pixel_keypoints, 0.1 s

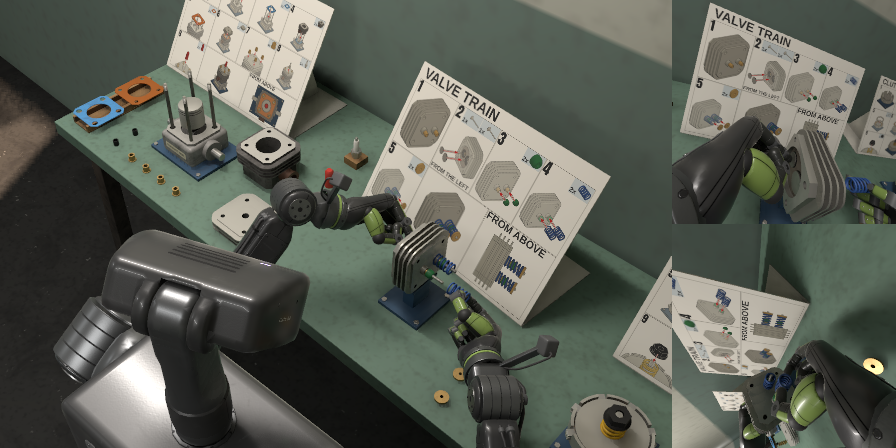R 200 111 1312, -43 -78 46, 48 23 85, 9, tips 18 30 107, 18 63 108, 7 45 64, -10 42 57, -22 42 52. L 130 33 1389, 70 71 9, -52 60 -60, 0, tips 21 -44 80, 17 -50 125, 6 -44 74, -10 -40 66, -22 -39 60. Base. Camera 1127, 0 -70 -71

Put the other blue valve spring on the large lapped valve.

R655689505614594507619596501t500502499i501495498m500500500r500500500l501499500 L525453500t500500500i500496500m500500500r500500500l500500500 B500500500
